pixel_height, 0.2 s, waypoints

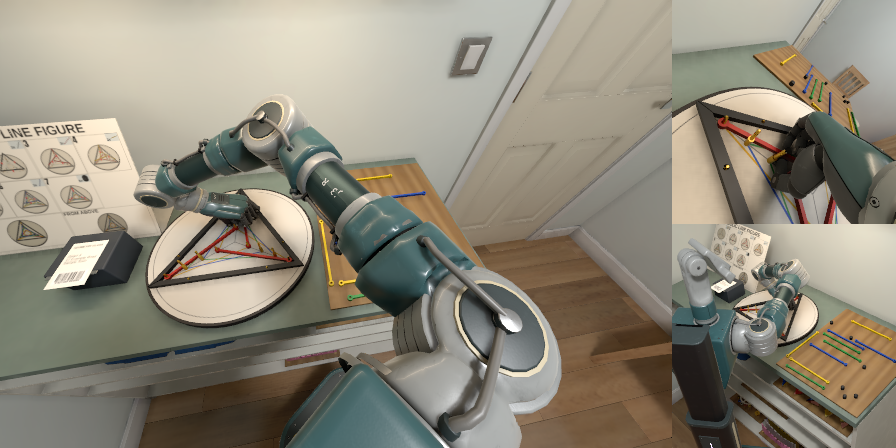R -260 504 411, 10 99 5, 95 -11 28, 10, tips 17 27 106, 18 63 108, 6 43 73, -10 40 63, -21 38 58. Base. Head -45 51. Camera 519, 0 78 63, 100 0 0

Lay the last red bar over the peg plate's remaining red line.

R245221014500500500501t500500501i500499500m500500500r500500502l500501501 B500500500 E501500
